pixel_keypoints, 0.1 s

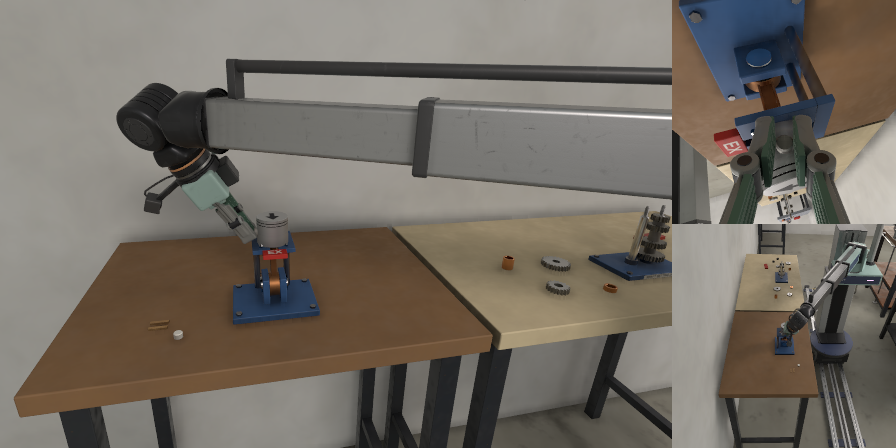R -154 10 683, 42 69 60, -21 -56 80, 13. Camera 399, 3 -94 -35

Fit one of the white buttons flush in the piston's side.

R370429504412515505411502499
